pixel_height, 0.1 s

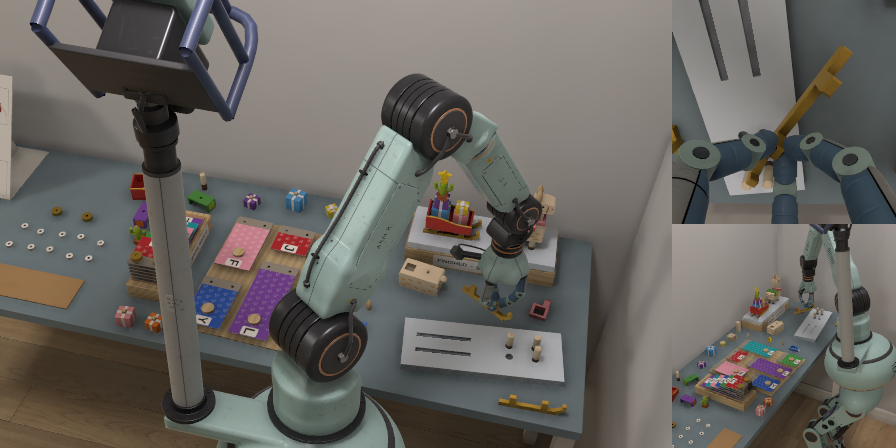R 311 1242 1057, 1 100 -2, 71 1 71, 2, tips 0 -13 146, 5 4 146, -5 4 145. Base. Camera 1354, 0 70 72, 100 1 0

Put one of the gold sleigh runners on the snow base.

R479315093500462502530t500527483i468481470m530482471 B500500500
